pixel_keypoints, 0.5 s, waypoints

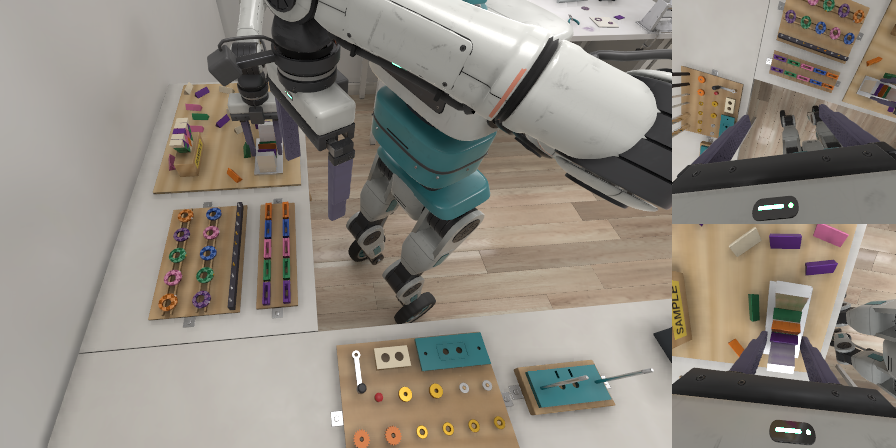R -194 -208 893, -2 56 83, 100 -7 7, 61. L -35 -68 485, -2 56 83, -52 -72 47, 128. Base. Camera 1532, 2 -56 -83

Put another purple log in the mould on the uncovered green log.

R413295435406357442437350452 L473332500455388500501482499 B500500500
